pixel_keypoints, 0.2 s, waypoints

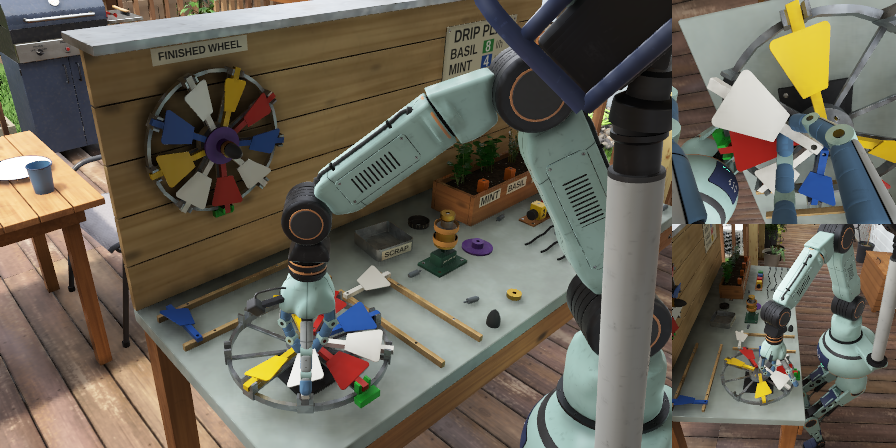R -47 207 967, -2 89 46, -2 -46 89, 73, tips 0 -108 131, 12 7 148, -10 7 147. Base. Camera 1607, 0 -87 -49

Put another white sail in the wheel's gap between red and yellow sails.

R469602506470715512471669498t500501500i482498491m518498490 B501500500
